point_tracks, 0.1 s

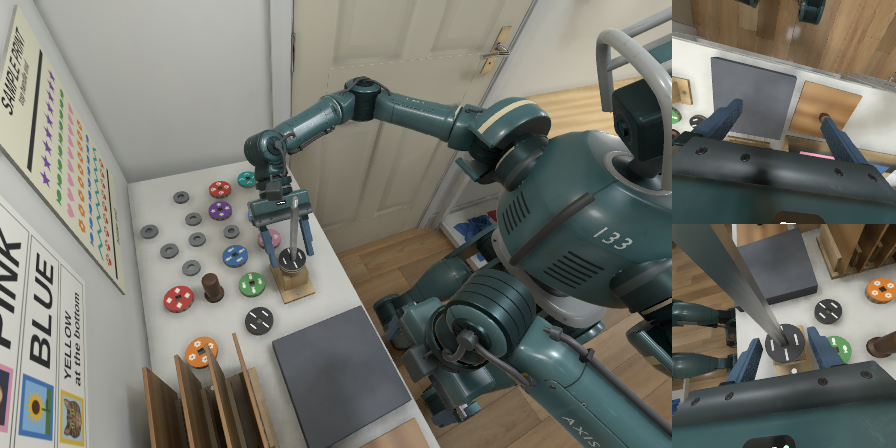R -87 61 639, 21 96 18, -90 26 -35, 64. L 113 209 458, -13 62 77, 43 74 -52, 110. Base. Camera 637, 13 -62 -77
0: (275.8, 194.6, 0.618)
1: (310.3, 247.8, 0.654)
2: (270.1, 260.4, 0.625)
10: (449.2, 342.9, 0.365)
11: (442.8, 419.7, 0.424)
12: (391.3, 329.3, 0.492)
base: (0.000, 0.000, 0.000)

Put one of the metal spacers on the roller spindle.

0: (270.7, 183.3, 0.631)
1: (301.8, 237.3, 0.663)
2: (267.6, 247.0, 0.640)
10: (449.1, 342.7, 0.365)
11: (442.8, 419.6, 0.424)
12: (391.3, 329.2, 0.492)
